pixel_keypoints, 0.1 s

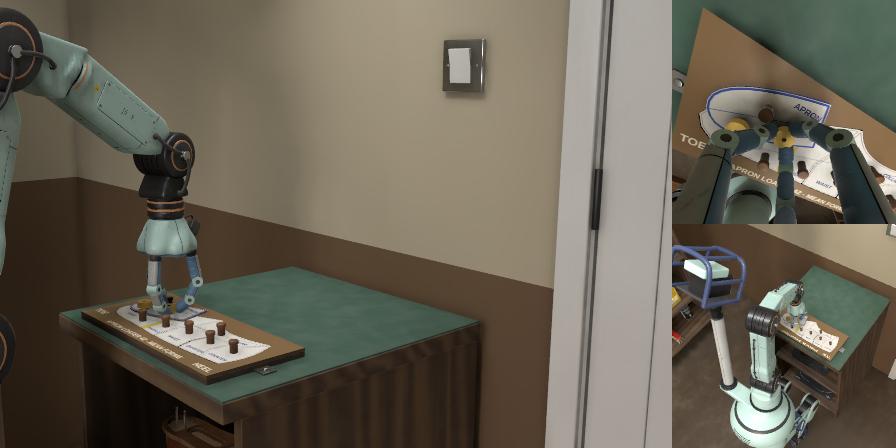R -277 135 1331, -1 98 18, 67 14 -73, 17, tips 0 -17 146, 15 6 146, -13 10 146. Base. Camera 414, 0 -98 -19

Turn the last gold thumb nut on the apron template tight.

R331513500330615500338622501t501524486i464494477m522471477
